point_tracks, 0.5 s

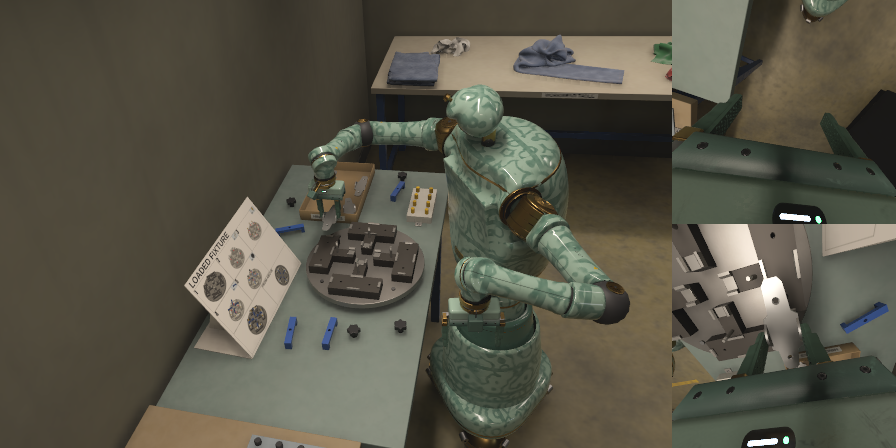R -19 -35 1921, 11 78 62, -96 -7 26, 45. L 321 275 1377, 9 79 60, 99 -3 -11, 110. Base. Camera 2126, -9 -79 -61
0: (324.8, 182.5, 1.847)
1: (338.7, 213.1, 1.912)
2: (319.7, 211.7, 1.930)
10: (473.2, 303.3, 1.304)
11: (498.6, 339.2, 1.369)
12: (442.6, 339.4, 1.384)
base: (0.000, 0.000, 0.000)

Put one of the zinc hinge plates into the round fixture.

0: (316.7, 205.6, 1.821)
1: (329.4, 235.9, 1.887)
2: (313.1, 234.6, 1.901)
10: (473.3, 303.4, 1.304)
11: (498.6, 339.3, 1.369)
12: (442.6, 339.5, 1.384)
